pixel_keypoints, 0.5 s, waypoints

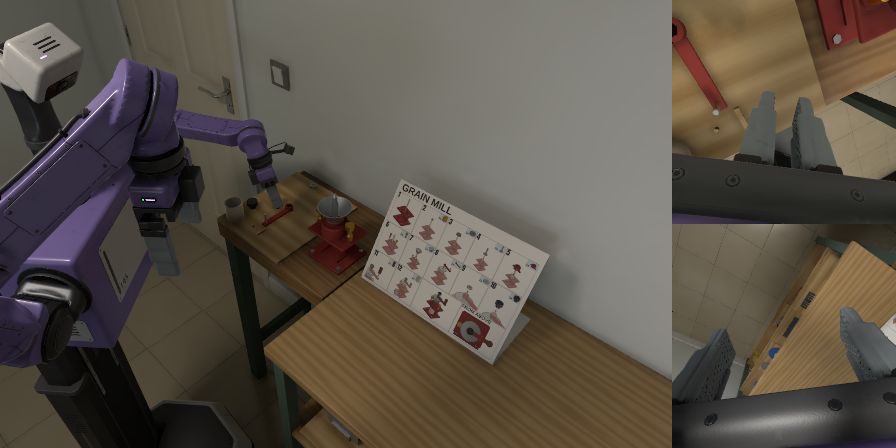R -214 21 714, 1 75 66, 7 -66 75, 94. L -172 -65 1521, 27 83 49, 24 44 -87, 19. Base. Camera 1085, -1 -75 -66

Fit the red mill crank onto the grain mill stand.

R324414500 L416414525428472524432460527 B500500500
